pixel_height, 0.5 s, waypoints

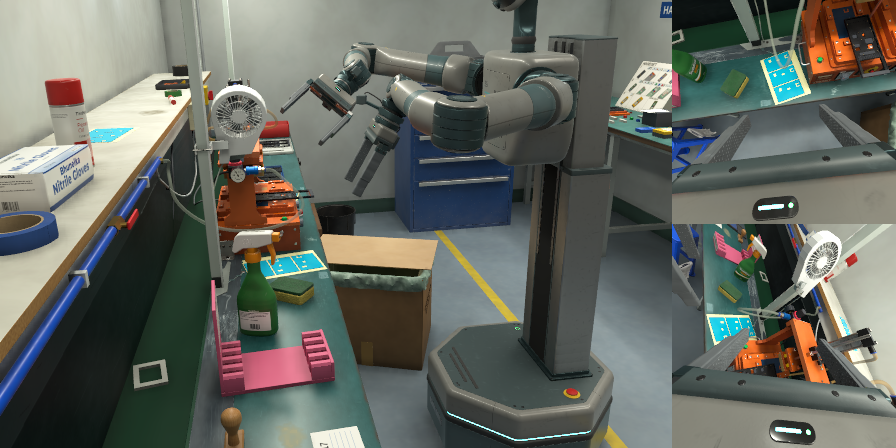R -99 294 1674, -60 44 -67, -74 -62 25, 128. L 32 416 1490, -50 87 -6, -12 0 99, 128. Base. Camera 632, -1 33 94, 100 3 0

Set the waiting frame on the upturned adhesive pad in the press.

R312144271488565432500 L353182215 B500500500
